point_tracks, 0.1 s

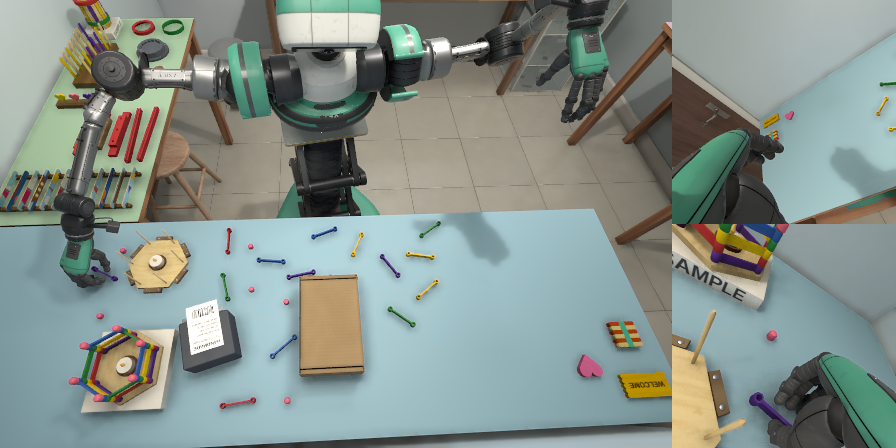R -647 138 933, -1 47 88, -27 85 -46, 17, tips 16 32 123, 21 63 124, 4 66 125, -13 63 122, -28 66 109. L 484 -278 746, -1 49 87, -21 -85 48, 96, tips 15 12 123, 21 -106 124, 4 -106 125, -13 -107 122, -28 -104 102. Base. Camera 912, 1 -48 -88
0: (72.9, 256.0, 0.828)
1: (105.8, 266.6, 0.942)
2: (98.0, 278.8, 0.925)
3: (0.016, 0.032, 0.123)
4: (0.021, 0.063, 0.124)
5: (0.004, 0.066, 0.125)
6: (-0.013, 0.063, 0.122)
7: (-0.028, 0.066, 0.109)
10: (589.7, 46.2, 0.642)
11: (540.2, 80.6, 0.774)
12: (567.4, 115.9, 0.718)
13: (0.015, 0.012, 0.123)
14: (0.021, -0.106, 0.124)
15: (0.004, -0.106, 0.125)
16: (-0.013, -0.107, 0.122)
17: (-0.028, -0.104, 0.102)
base: (0.000, 0.000, 0.000)

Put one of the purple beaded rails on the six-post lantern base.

0: (74.6, 257.0, 0.833)
1: (107.0, 267.7, 0.947)
2: (99.4, 279.5, 0.930)
3: (0.016, 0.033, 0.123)
4: (0.021, 0.063, 0.125)
5: (0.004, 0.064, 0.125)
7: (-0.027, 0.066, 0.109)
10: (589.8, 46.0, 0.641)
11: (540.3, 80.4, 0.774)
12: (567.4, 115.8, 0.718)
